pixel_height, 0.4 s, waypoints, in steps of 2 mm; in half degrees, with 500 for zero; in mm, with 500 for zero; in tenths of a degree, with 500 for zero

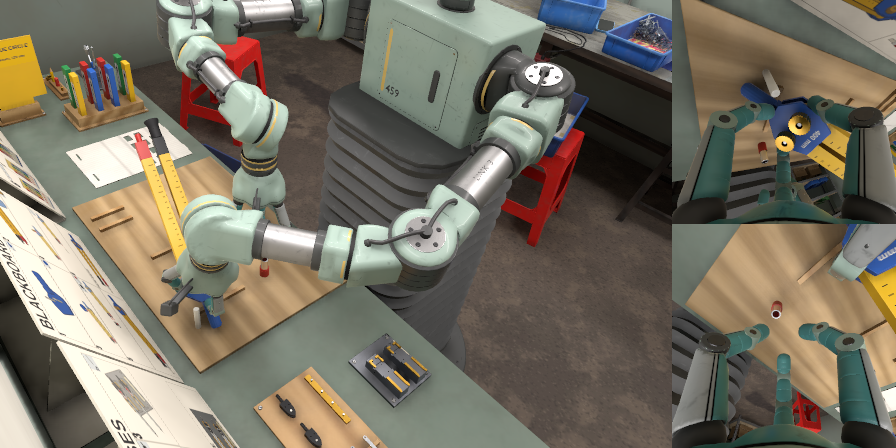R -77 677 719, 0 100 1, -88 -1 47, 39, tips 0 -28 147, 24 14 147, -24 14 147. L -157 717 601, -17 93 32, -99 -16 -4, 50, tips 0 39 146, 17 -11 145, -34 -21 146. Base. Camera 1586, 7 67 74, 100 -10 0

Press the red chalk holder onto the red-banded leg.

R264245442499500499501t500500500i500500500m499500499 L204290435501500501485t500488496i497502499m514516494 B499500500
